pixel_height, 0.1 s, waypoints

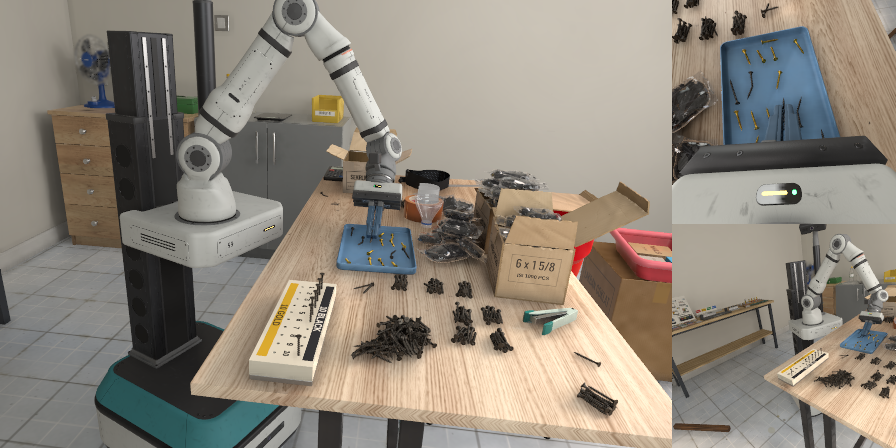R 97 384 1053, -13 72 -68, -98 1 20, 2. Base. Camera 412, 1 33 94, 100 -4 0

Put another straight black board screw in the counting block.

R369217069510505494498 B499500500
